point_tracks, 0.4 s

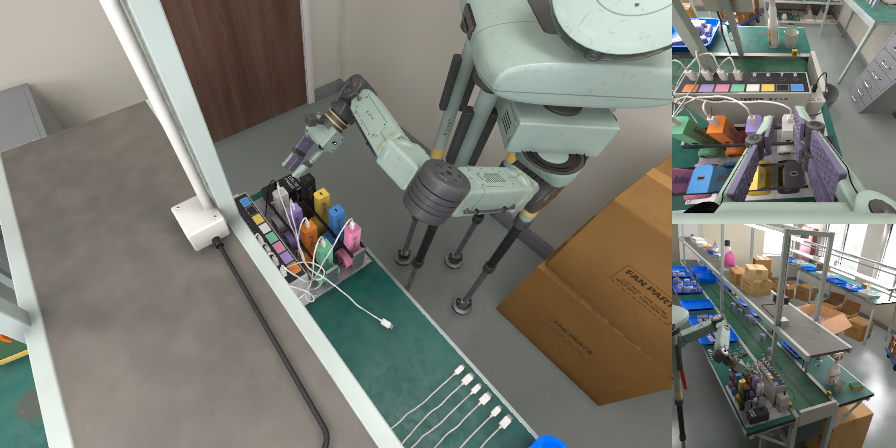R -108 -150 925, -67 69 27, -55 -71 45, 24. Base. Camera 928, 0 -57 -82
0: (324.3, 131.9, 0.893)
1: (298.4, 171.8, 0.916)
2: (290.2, 161.3, 0.935)
base: (0.000, 0.000, 0.000)

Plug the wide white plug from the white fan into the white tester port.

0: (346.6, 140.7, 0.808)
1: (316.4, 181.8, 0.848)
2: (310.1, 169.2, 0.870)
